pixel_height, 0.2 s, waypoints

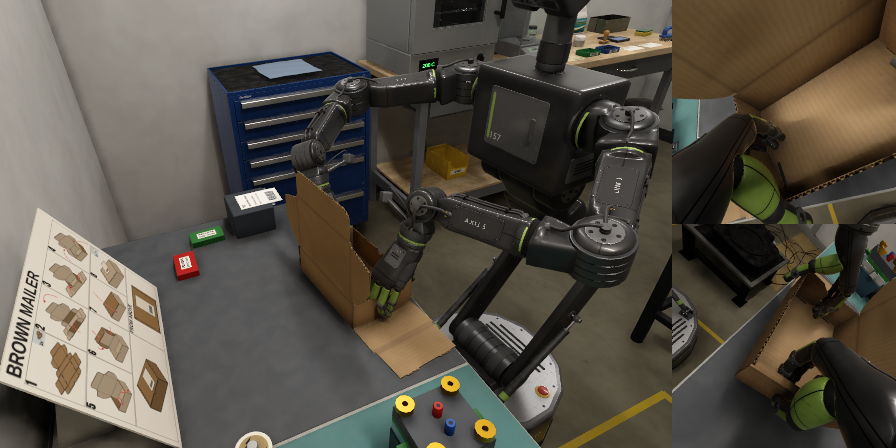R -24 643 870, -7 99 12, 51 14 -85, 9, tips 16 38 122, 23 62 125, 7 63 124, -10 42 61, -21 40 55. L 102 658 708, 16 97 19, 78 -25 58, 88, tips 14 8 123, 21 -98 126, 6 -92 125, -15 -94 121, -27 -94 107. Base. Camera 687, -2 56 83, 100 3 0

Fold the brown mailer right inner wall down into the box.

R332242045500500500491t501510497i499492498m499495498r500500499l500500500 L391295019502499497499t501496501i500501500m498493500r502501500l500500500 B500500500
